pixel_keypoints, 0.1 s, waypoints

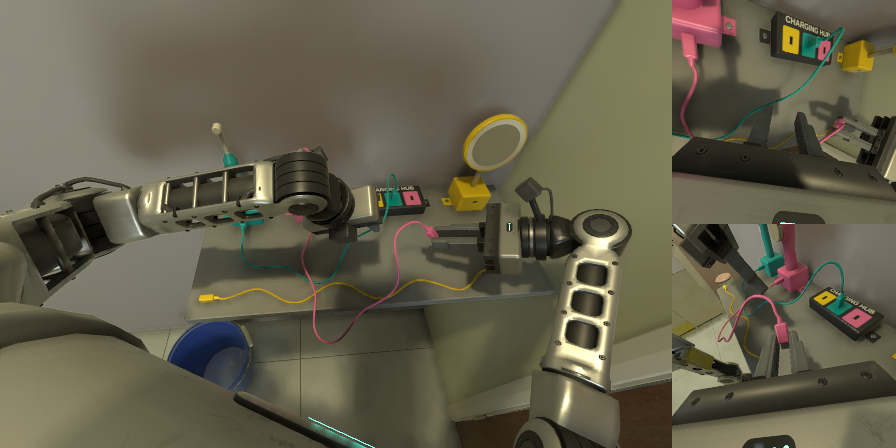R 186 24 512, -83 3 55, 35 -74 57, 15. L 49 6 516, 42 25 87, 90 -17 -39, 32. Base. Camera 514, 0 -61 -79

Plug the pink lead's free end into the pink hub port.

R682518499602525508604512491 L522497482579513434552522462 B500500500
